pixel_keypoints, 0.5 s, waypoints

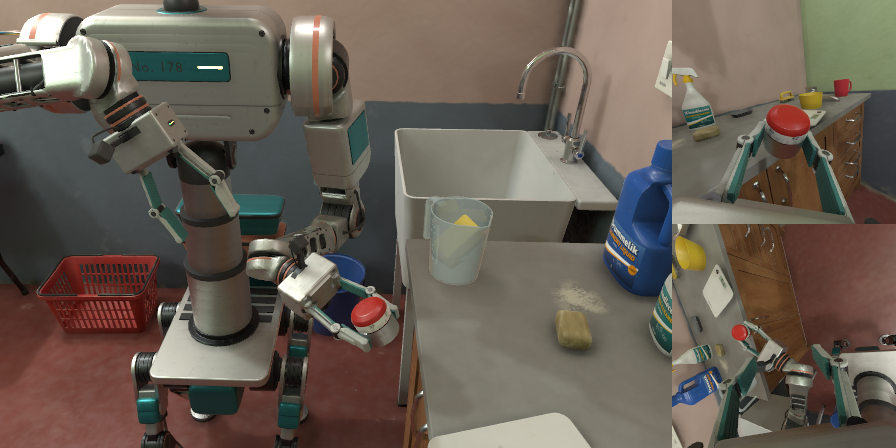R -207 -8 859, 50 80 33, -86 40 33, 92. L 62 163 885, 72 36 -59, -66 63 -42, 61. Camera 661, 0 -86 -50

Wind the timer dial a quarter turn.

R336472532412526512370578520 L426587547439654536466612506
